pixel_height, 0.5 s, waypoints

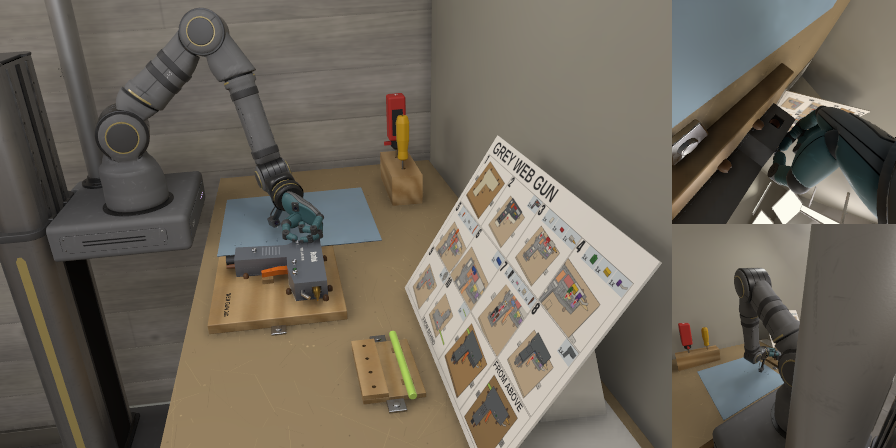R -98 478 963, -23 24 -94, 97 4 -23, 0, tips 14 29 91, 16 46 92, 6 37 59. Base. Camera 535, -2 42 91, 100 6 0

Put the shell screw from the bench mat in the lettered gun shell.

R297241056500500500507t500496500i499507500m500500500 B500500500
